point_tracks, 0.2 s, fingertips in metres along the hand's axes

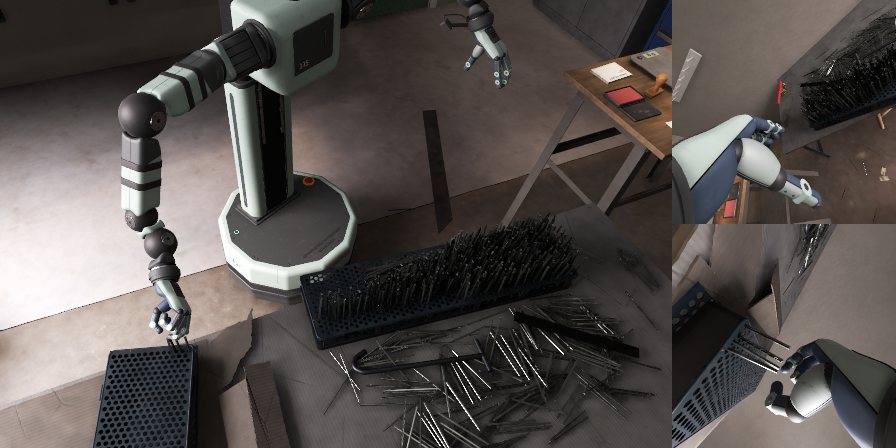R -365 239 1118, -40 90 -17, 90 34 -28, 7, tips 15 25 91, 15 54 92, 6 36 62, -8 34 55. L 368 -369 1318, -4 64 76, -73 -54 42, 81, tips 13 10 103, 18 -89 104, 3 -89 105, -11 -90 102. Base. Camera 1161, 4 -65 -76
0: (187.3, 283.7, 1.138)
1: (156.8, 333.5, 1.122)
2: (167.3, 338.7, 1.114)
3 thumb: (0.015, 0.025, 0.091)
4 index: (0.015, 0.054, 0.092)
5 middle: (0.006, 0.036, 0.062)
6 ring: (-0.008, 0.034, 0.055)
10: (495.8, 30.3, 1.227)
11: (465.8, 66.3, 1.339)
12: (500.1, 83.4, 1.297)
13 thumb: (0.013, 0.010, 0.103)
14 index: (0.018, -0.089, 0.104)
15 middle: (0.003, -0.089, 0.105)
16 ring: (-0.011, -0.090, 0.102)
base: (0.000, 0.000, 0.000)

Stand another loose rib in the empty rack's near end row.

0: (187.1, 282.8, 1.137)
1: (156.6, 332.6, 1.120)
2: (167.0, 337.8, 1.113)
6 ring: (-0.008, 0.033, 0.055)
10: (495.8, 30.2, 1.227)
11: (465.8, 66.3, 1.339)
12: (500.1, 83.4, 1.297)
